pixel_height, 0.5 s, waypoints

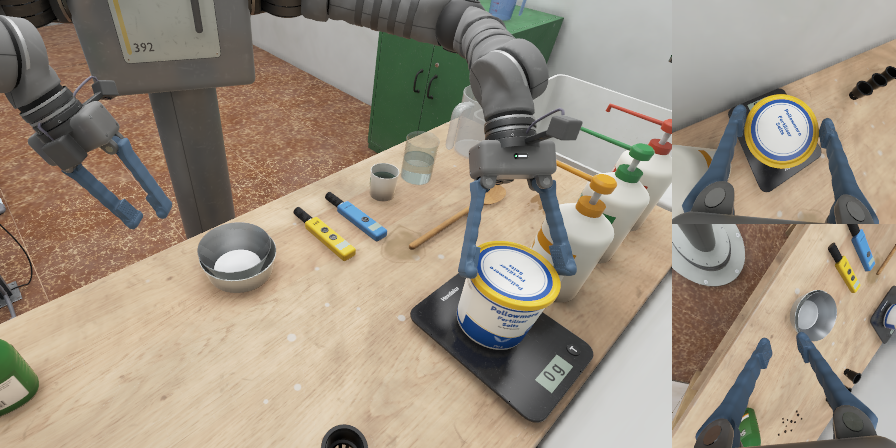R -268 409 482, 43 90 -1, 90 -43 -2, 40. L 250 385 367, 5 71 -71, -100 0 -7, 115. Camera 529, 3 66 75, 100 -4 0

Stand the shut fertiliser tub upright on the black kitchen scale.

L515270137500500500491
